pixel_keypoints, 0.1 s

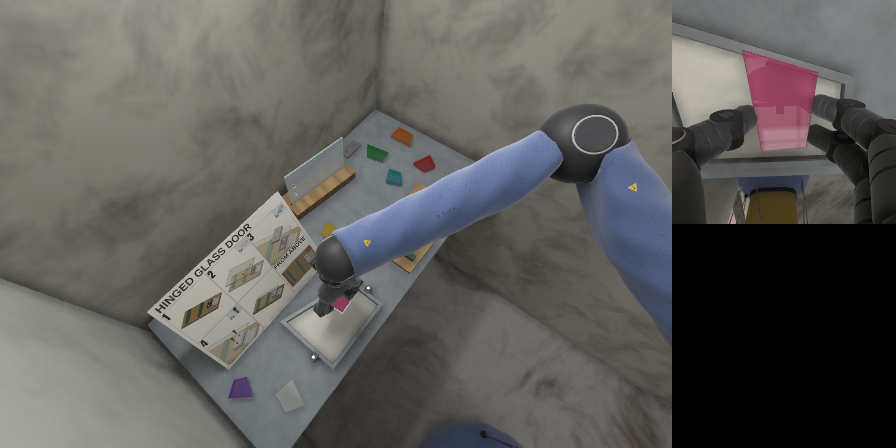R 7 212 929, 4 48 88, 71 -63 31, 44, tips 0 -35 176, 15 32 178, -15 32 178. Base. Camera 990, -4 -48 -88

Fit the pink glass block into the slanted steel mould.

R501599508496626509508609505t500517495i500487497m500487497 B500500500
